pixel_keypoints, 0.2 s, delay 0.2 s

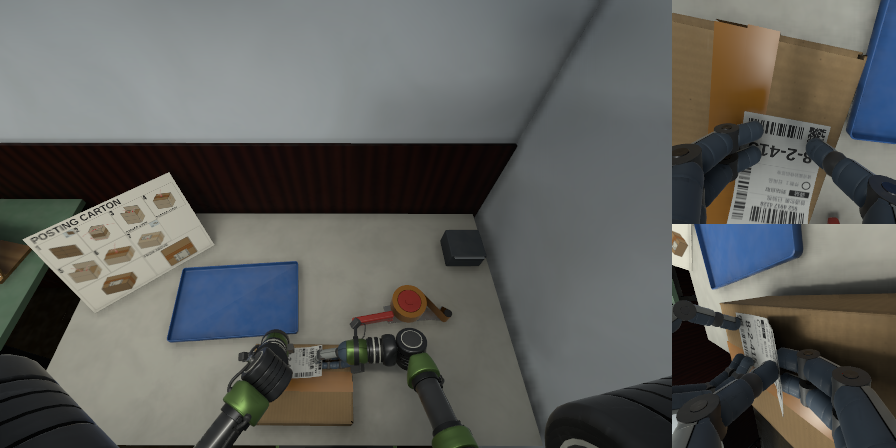R -37 357 835, -74 40 54, 67 43 61, 0, tips 0 -12 146, 12 1 145, -12 1 145. L -141 361 838, 0 58 82, -10 -81 57, 35, tips 0 27 146, 12 -25 146, -12 -26 147. Base. Head 0 55. Camera 1018, 0 -57 -82

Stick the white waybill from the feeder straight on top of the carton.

R521689500t500509496i500493497m500493497 L440687510447686511447723506t500500500i500500500m500500500 B500500500 E500500
